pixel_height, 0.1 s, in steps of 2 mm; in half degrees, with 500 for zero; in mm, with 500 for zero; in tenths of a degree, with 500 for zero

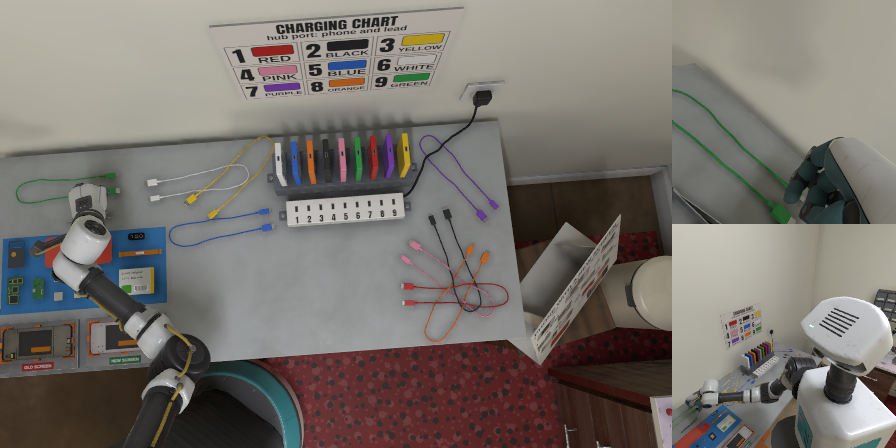R -591 1191 242, -17 98 5, -34 -11 94, 11, tips 17 28 107, 18 66 108, 6 44 74, -10 40 67, -21 39 60. Base. Camera 2091, -1 99 17, 100 1 0

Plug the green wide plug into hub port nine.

R097196445495520512499t500500500i500500500m500500499r500500500l500500500 B500500500
